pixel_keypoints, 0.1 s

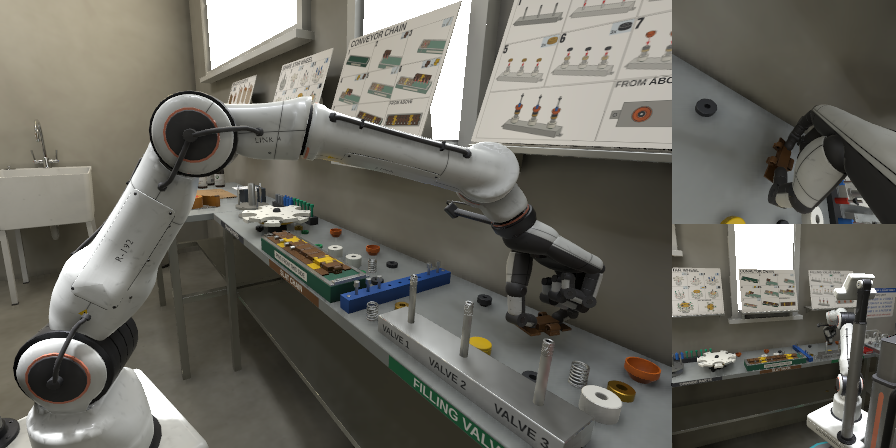R 358 176 616, 3 100 6, 97 -5 24, 20, tips 24 38 154, 24 95 156, 9 63 90, -14 59 80, -31 59 73. Base. Camera 364, 1 -97 -25

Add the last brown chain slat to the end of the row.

R673519539667620540678618535t500508497i501492497m500501499r500502500l500500500 B500500500
